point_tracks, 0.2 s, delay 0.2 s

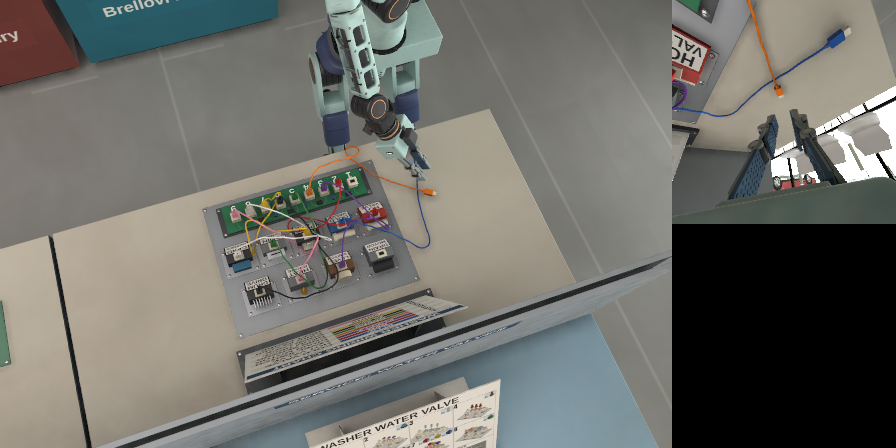R 227 -145 1606, 53 47 70, 30 -88 36, 24. Base. Camera 1550, 3 -37 -93
0: (399.8, 143.1, 1.521)
1: (418.4, 175.4, 1.598)
2: (422.5, 161.3, 1.614)
base: (0.000, 0.000, 0.000)

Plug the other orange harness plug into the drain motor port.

0: (401.7, 159.1, 1.577)
1: (422.9, 188.7, 1.649)
2: (426.2, 174.7, 1.665)
